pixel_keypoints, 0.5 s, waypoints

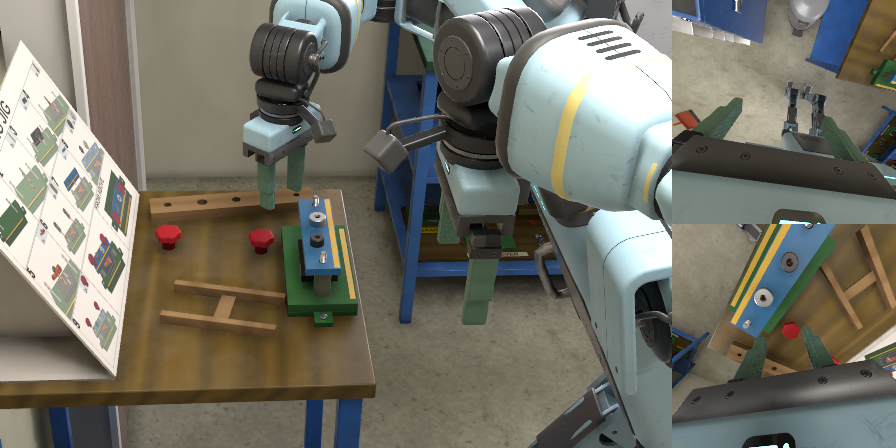R -77 -46 1436, -5 83 56, -58 43 -69, 50. L 113 40 923, -5 83 56, -9 -56 83, 110. Base. Camera 876, 5 -83 -56

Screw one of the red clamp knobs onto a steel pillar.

R427363519432454521421493515 L641391500611504500638632500
